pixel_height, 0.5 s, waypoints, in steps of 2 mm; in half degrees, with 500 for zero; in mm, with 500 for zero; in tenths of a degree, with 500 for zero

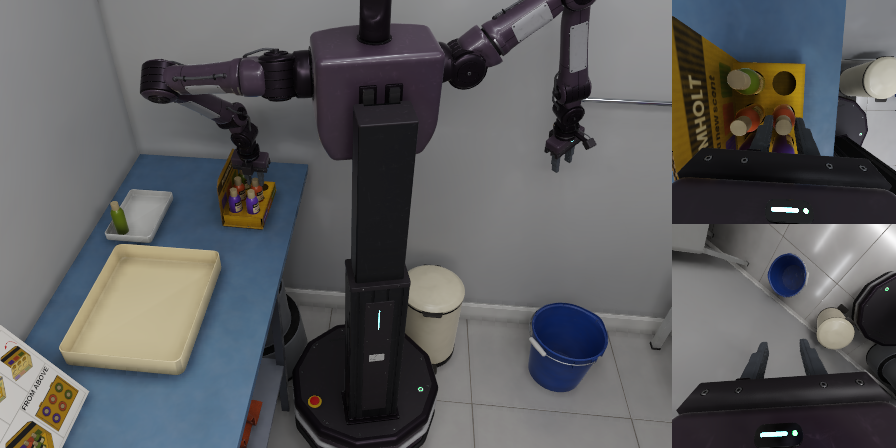R 666 1067 1478, 19 97 17, -79 26 -56, 44. L -268 1194 1565, 4 98 20, 98 0 -20, 30. Base. Camera 2109, 0 66 75, 100 1 0

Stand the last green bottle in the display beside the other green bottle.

R561162521 L248158501496495500500 B500500500
